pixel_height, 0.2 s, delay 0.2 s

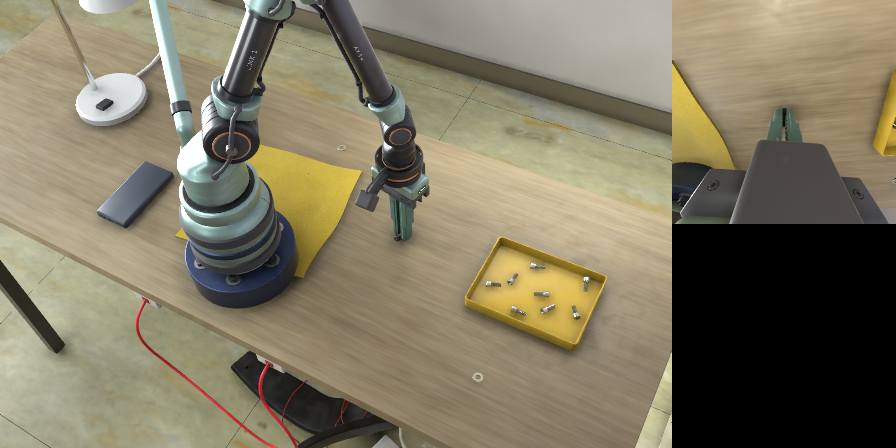R 2 967 758, -1 100 0, 73 1 -68, 4. Camera 980, -8 78 63, 99 11 0

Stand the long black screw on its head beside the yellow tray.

R402227017500540500496
